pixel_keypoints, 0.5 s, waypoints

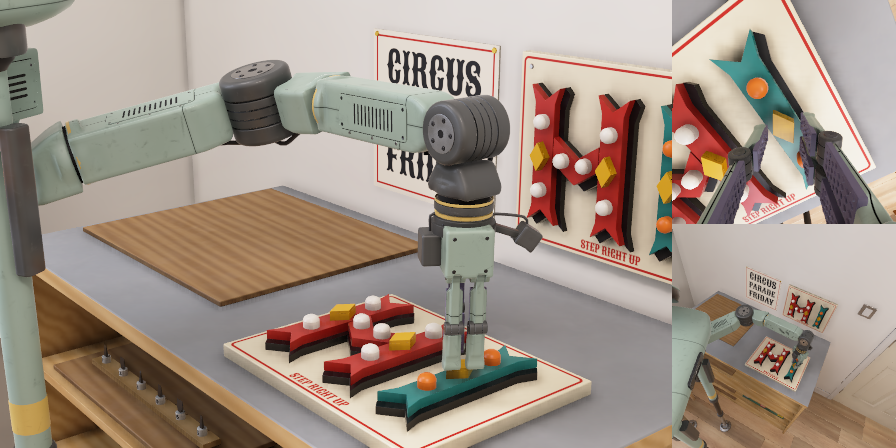R 138 135 1169, 1 95 30, 8 30 -95, 33. Base. Camera 556, -1 -95 -30

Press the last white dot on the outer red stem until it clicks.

R626546505618681505627711505 B500500500
